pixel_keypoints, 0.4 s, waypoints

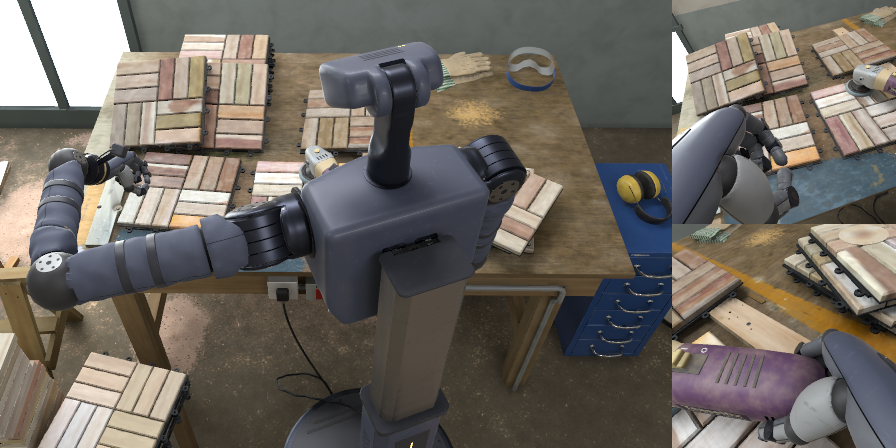R 38 -59 1799, -35 7 93, 90 -24 36, 39, tips 14 12 127, 19 72 125, 3 58 126, -12 58 122, -28 60 109. L -422 -83 1479, 46 58 67, 2 75 -66, 0, tips 18 -37 106, 19 -56 108, 6 -44 74, -10 -40 66, -21 -39 60. Base. Camera 1380, 1 -66 -75

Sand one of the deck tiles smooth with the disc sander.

R508456502482467501496460499t504523499i502480495m501488495l500500500 L277393500312450500314440500t500500500i500500500m500500500r500501500l500500500 B500500500
